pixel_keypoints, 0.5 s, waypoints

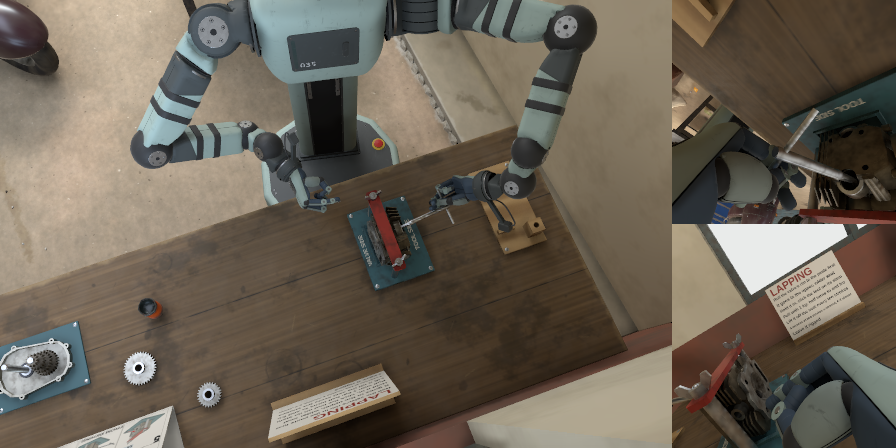R -1 -57 1315, 98 19 9, -16 94 -29, 0, tips 17 37 67, 15 40 104, 5 37 62, -8 34 55. L 212 -42 1268, -91 38 18, -3 37 -93, 0, tips 12 -52 97, 18 -35 102, 3 -24 94, -9 -37 47. Base. Camera 1335, -2 -31 -95

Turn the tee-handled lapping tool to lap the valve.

R448446499499456500498468500t500500500i500499500m500500500r500500500 L648440518597467521599476516t506481485i496514492m500500500r500501500 B500500500
